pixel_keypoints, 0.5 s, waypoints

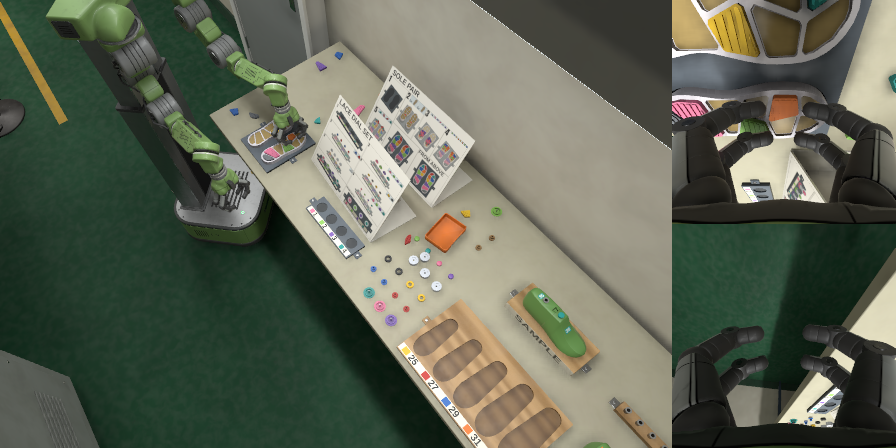R -351 -80 1815, 23 57 79, 63 -70 32, 37, tips 18 -27 131, 18 26 131, -18 26 131, -18 -26 131. L -164 -326 1972, 18 60 78, 84 -50 20, 35, tips 18 25 131, 18 -26 131, -18 -19 130, -18 19 130. Base. Camera 1593, -8 -47 -88

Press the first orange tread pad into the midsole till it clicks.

R387433500396471501405458499t500500500i500499500m500500500r500500500 L449336500462367499452375500t500499500i500501500m500495500r500505500 B500500500
